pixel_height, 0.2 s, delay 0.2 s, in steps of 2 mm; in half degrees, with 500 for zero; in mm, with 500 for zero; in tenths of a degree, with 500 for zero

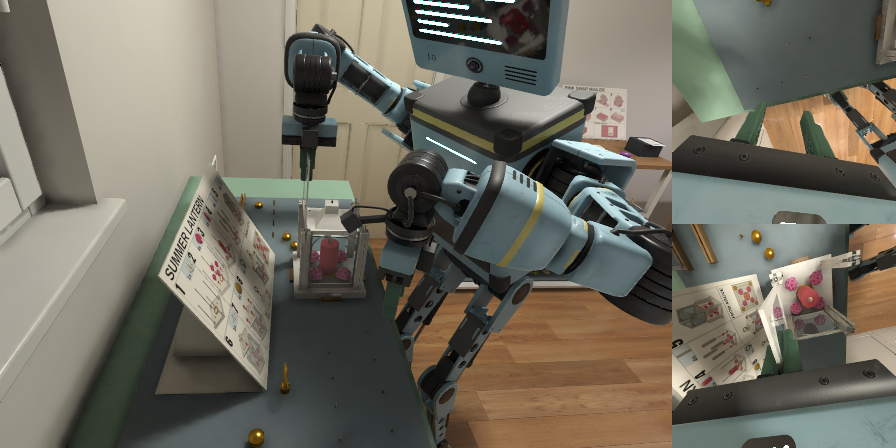R -34 360 806, -1 100 0, 99 1 11, 2. L 128 422 487, 0 100 0, 35 0 93, 47. Base. Camera 1514, 4 51 86, 100 -8 0

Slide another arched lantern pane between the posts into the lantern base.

R305177572500500500498 L393298546 B500500500
